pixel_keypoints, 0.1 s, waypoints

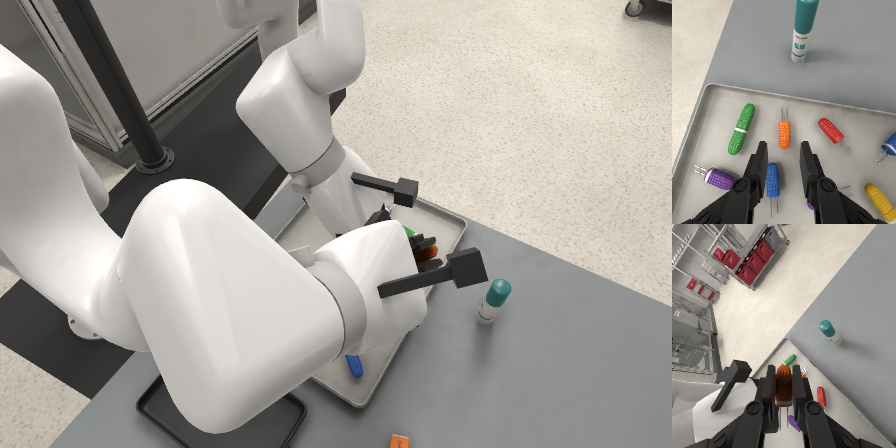R 86 36 469, 62 -20 76, 28 96 2, 17. L 65 23 647, 56 65 52, -38 76 -53, 34. Camera 1465, -3 -59 -81

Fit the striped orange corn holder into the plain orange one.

R513603502576536502581563501 L505453515
